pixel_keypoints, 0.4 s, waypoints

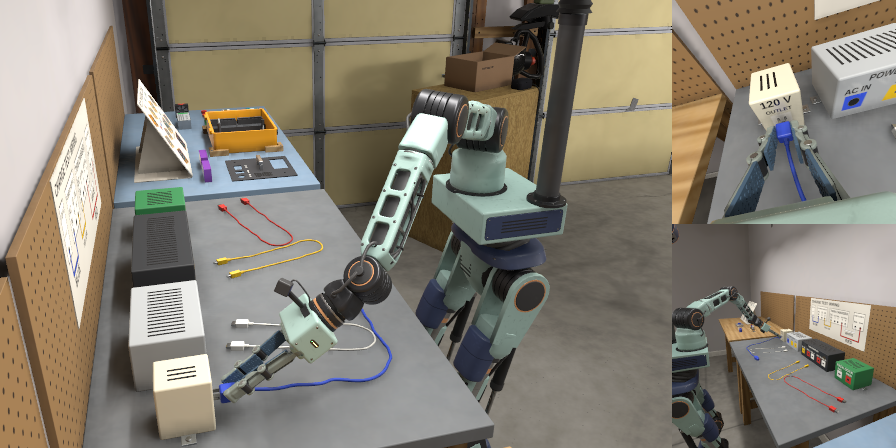R -167 267 1056, -78 62 4, -27 -39 88, 25. Base. Camera 1590, 0 -91 -40

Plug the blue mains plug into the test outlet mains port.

R448672497393743507392732487 B500500500
